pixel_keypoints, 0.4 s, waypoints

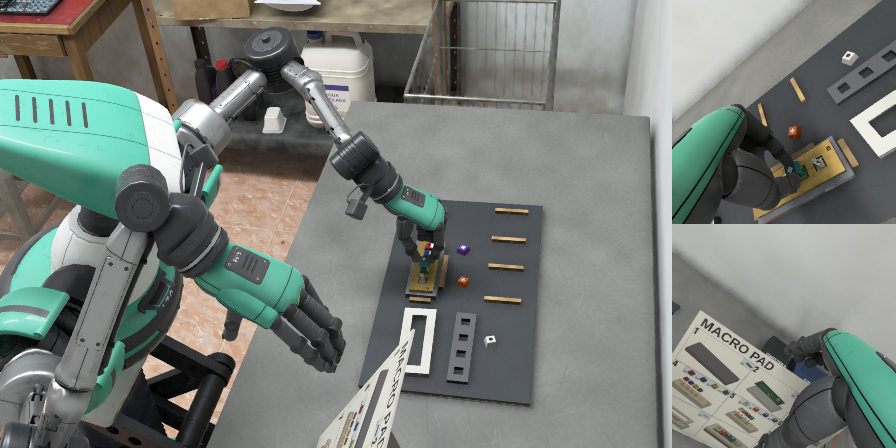R -58 121 933, 10 75 65, 97 9 -25, 96, tips 15 -12 123, 21 106 124, 4 106 125, -13 107 122, -28 104 102. L 148 54 1485, 10 76 65, -97 -5 22, 2, tips 15 -35 125, 16 -58 125, 7 -45 63, -10 -42 56, -22 -41 51. Base. Camera 1077, -10 -76 -65

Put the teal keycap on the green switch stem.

R428545500 L584475506582555505591556506t502486496i502513496m500500500r500500500l501501501
